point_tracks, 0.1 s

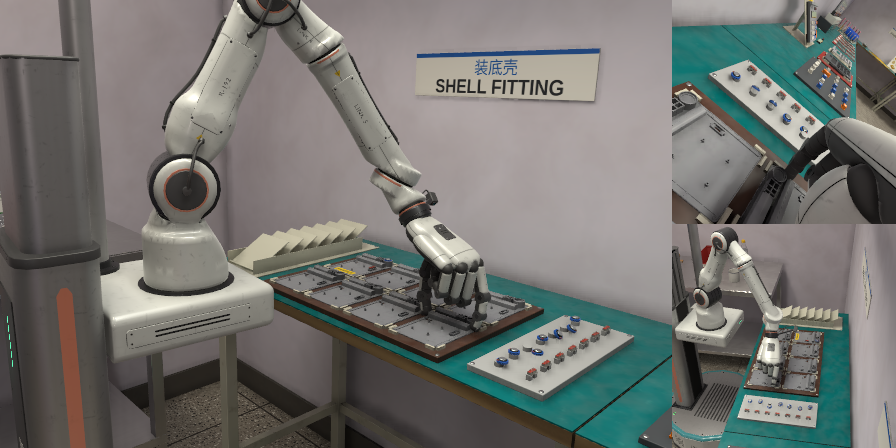R 224 176 1171, -3 98 21, 74 16 -66, 60, tips 22 11 177, 21 121 178, 9 64 89, -15 61 79, -31 60 72. Base. Camera 456, 2 -97 -23
0: (453.8, 253.8, 1.145)
1: (432.3, 307.8, 1.197)
2: (467.7, 318.5, 1.145)
3: (0.022, 0.011, 0.177)
4: (0.021, 0.121, 0.178)
5: (0.009, 0.064, 0.089)
6: (-0.015, 0.061, 0.079)
7: (-0.031, 0.060, 0.072)
base: (0.000, 0.000, 0.000)

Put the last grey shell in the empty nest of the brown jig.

0: (453.8, 253.7, 1.145)
1: (435.2, 308.6, 1.193)
2: (464.6, 317.4, 1.149)
3: (0.022, 0.010, 0.177)
4: (0.021, 0.122, 0.178)
6: (-0.014, 0.060, 0.079)
